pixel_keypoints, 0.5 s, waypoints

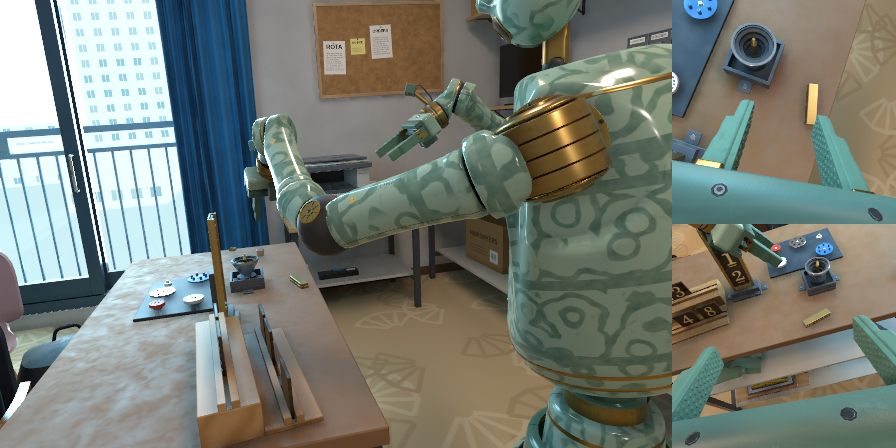R 119 -164 1056, -79 61 1, -14 -20 97, 110. L -148 -25 1030, -14 70 70, 93 -14 33, 50. Base. Camera 394, -7 -97 -22

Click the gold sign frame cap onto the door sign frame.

R591346500 L466496590472544583445552579
